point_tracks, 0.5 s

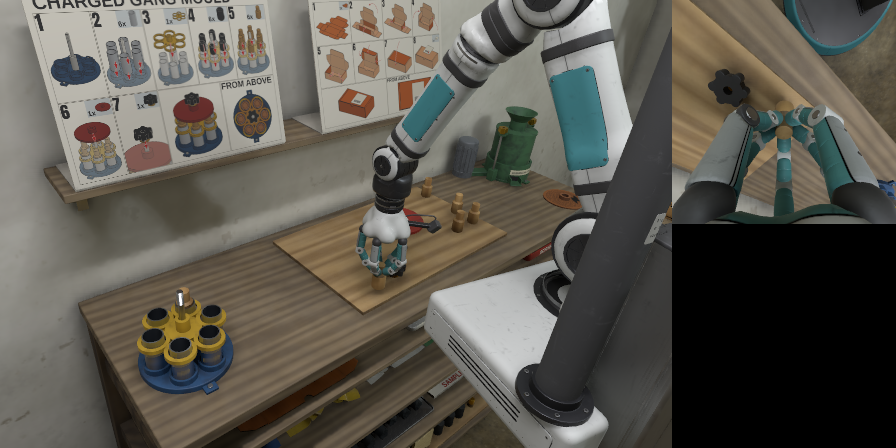R 98 92 1096, -7 85 52, -89 19 -42, 16, tips 0 -16 146, 15 -5 145, 10 13 146, -9 13 146, -15 -5 146. Base. Camera 723, 7 -85 -52
0: (386.1, 218.2, 1.033)
1: (386.6, 263.4, 1.103)
2: (372.6, 267.1, 1.088)
3: (0.000, -0.016, 0.146)
4: (0.015, -0.005, 0.145)
5: (0.010, 0.013, 0.146)
6: (-0.009, 0.013, 0.146)
7: (-0.015, -0.005, 0.146)
base: (0.000, 0.000, 0.000)

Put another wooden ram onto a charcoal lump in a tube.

0: (329.1, 212.2, 0.962)
1: (329.2, 261.3, 1.030)
2: (321.1, 264.7, 1.018)
3: (0.000, -0.008, 0.141)
4: (0.007, -0.002, 0.141)
5: (0.002, 0.003, 0.139)
6: (-0.003, 0.005, 0.141)
7: (-0.005, -0.001, 0.140)
